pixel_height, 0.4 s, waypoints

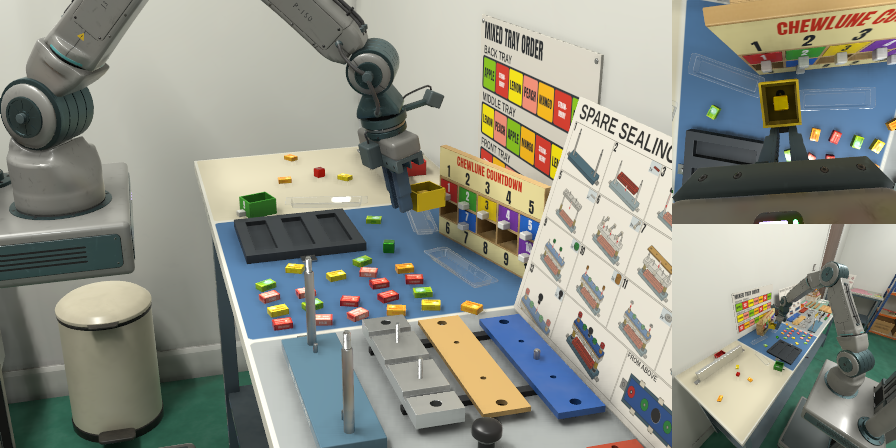R 90 469 1321, 19 98 11, 46 0 -89, 13. Base. Camera 558, -1 36 93, 100 3 0

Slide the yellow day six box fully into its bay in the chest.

R405202085500499499494 B500500500
